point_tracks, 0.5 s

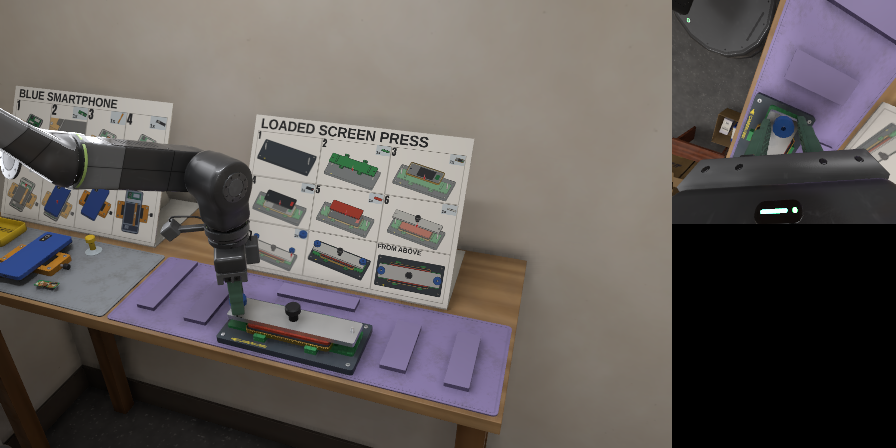R -166 126 993, 2 85 52, -17 -51 84, 38. Base. Camera 677, -3 -85 -52
0: (227.8, 238.1, 0.930)
1: (236.8, 308.6, 0.969)
2: (235.9, 287.4, 1.018)
base: (0.000, 0.000, 0.000)

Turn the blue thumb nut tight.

0: (227.9, 237.8, 0.930)
1: (239.4, 300.8, 0.985)
2: (234.0, 294.1, 1.001)
